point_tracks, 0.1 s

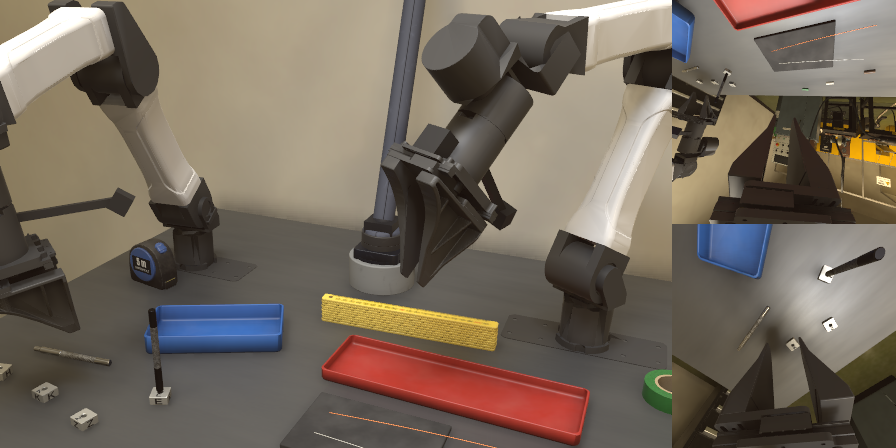R -298 101 772, 13 91 40, 52 29 -81, 38. L 81 46 690, -58 81 -11, 60 33 -73, 21. Camera 456, 0 -94 -35
0: (34.0, 215.7, 0.724)
1: (61.6, 304.2, 0.795)
2: (72.4, 324.5, 0.749)
10: (484.0, 172.6, 0.703)
11: (431.6, 277.4, 0.675)
12: (403.2, 261.8, 0.705)

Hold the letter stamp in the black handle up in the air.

0: (41.1, 222.6, 0.721)
1: (72.9, 310.1, 0.793)
2: (79.0, 332.1, 0.744)
10: (474.2, 166.8, 0.728)
11: (413.5, 259.5, 0.694)
12: (388.7, 245.4, 0.726)
